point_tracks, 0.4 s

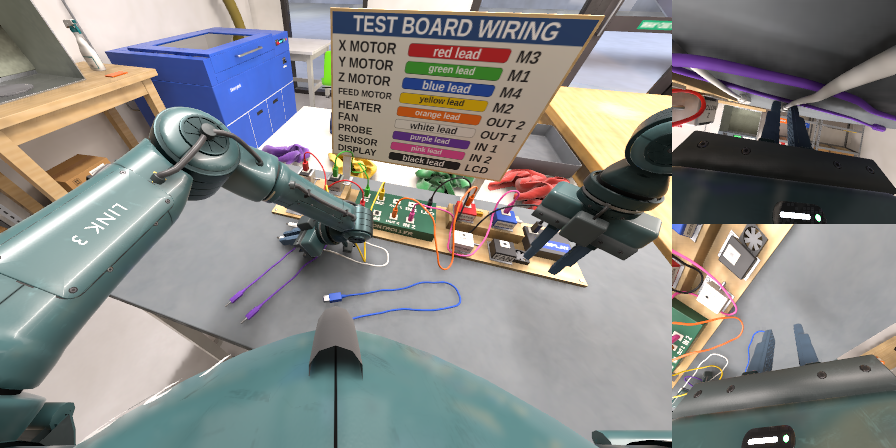R 352 59 391, -3 71 70, 64 56 -53, 28. L -124 36 588, -81 17 56, -31 70 -65, 11. Base. Head 0 47. Camera 468, 0 -68 -73
0: (603.5, 203.5, 0.307)
1: (528.0, 249.2, 0.404)
2: (559.8, 267.4, 0.378)
10: (323.0, 229.9, 0.520)
11: (283.4, 241.6, 0.577)
12: (288.9, 232.6, 0.598)
base: (0.000, 0.000, 0.000)
head: (-0.001, 0.820)

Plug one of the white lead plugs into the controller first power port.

0: (603.1, 203.2, 0.307)
1: (527.8, 249.1, 0.404)
2: (559.6, 267.2, 0.378)
10: (322.0, 228.1, 0.514)
11: (283.6, 239.3, 0.576)
12: (287.1, 233.4, 0.589)
head: (0.001, 0.820)
